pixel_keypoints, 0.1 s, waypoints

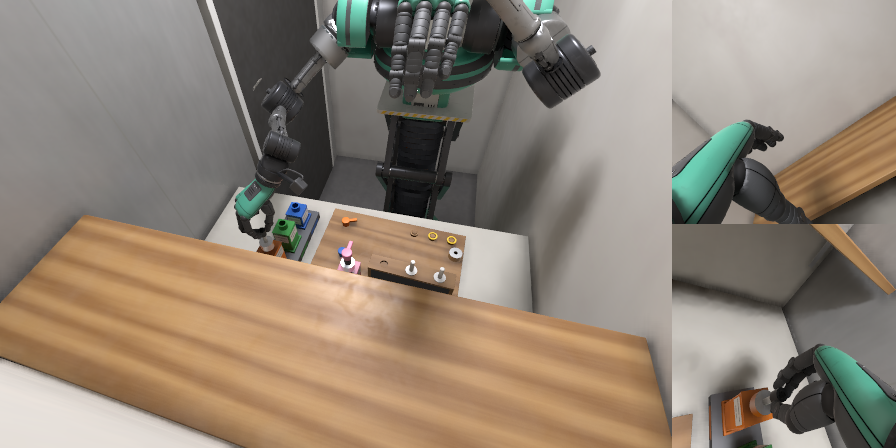R -182 16 827, 6 63 78, -83 46 -30, 10, tips 15 34 124, 23 60 125, 6 57 125, -10 41 57, -22 41 52. L 88 -172 420, -7 91 40, 28 -36 89, 96, tips 15 12 123, 21 -106 124, 4 -106 125, -13 -107 122, -28 -104 102. Base. Camera 855, -8 -62 -78

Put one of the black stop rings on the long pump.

R414460504430507502422512506t501508498i499497499m500497499r500500500l500500500 L585131499572295500564296500 B500500500
